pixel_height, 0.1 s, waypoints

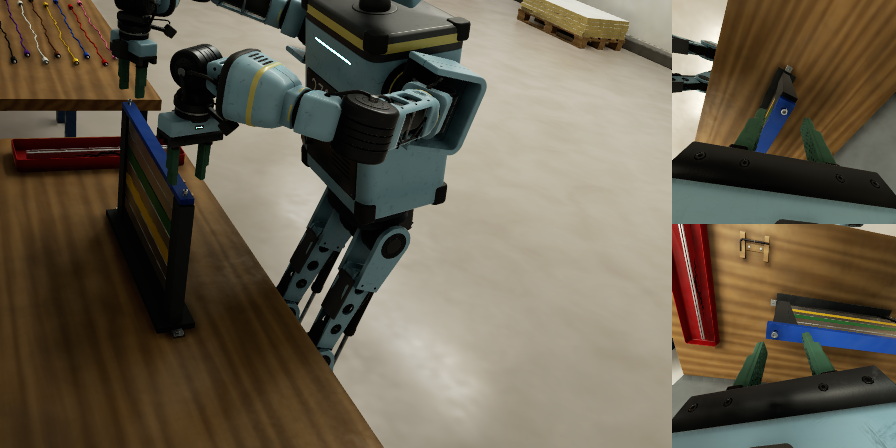R -359 594 1513, 1 100 0, 76 -1 -65, 50. L -163 596 1142, 0 100 0, -73 0 -68, 50. Base. Camera 946, 10 49 87, 98 -20 0

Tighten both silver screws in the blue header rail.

R129085352500485500500 L185174350 B500500500
